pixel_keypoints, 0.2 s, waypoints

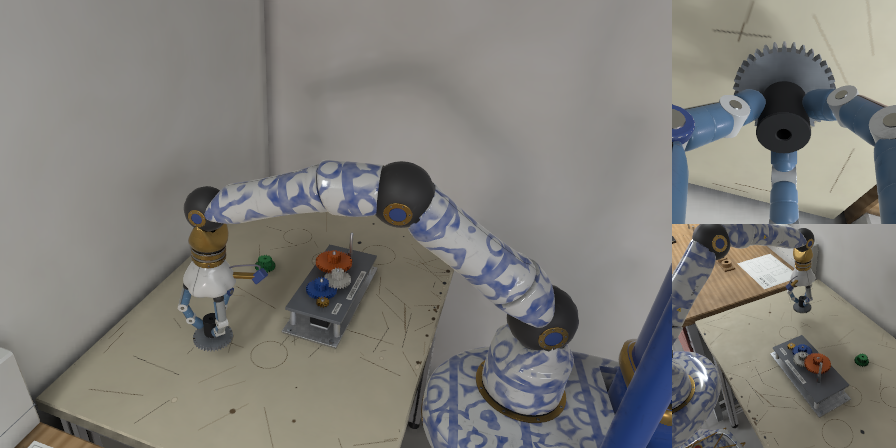R -237 187 1005, -10 84 53, -44 44 -78, 27, tips 0 -22 146, 19 11 146, -18 10 147. Base. Camera 785, 4 -85 -52

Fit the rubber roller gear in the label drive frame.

R398540524404609516394622528t500509496i489494495m512492494 B500500500
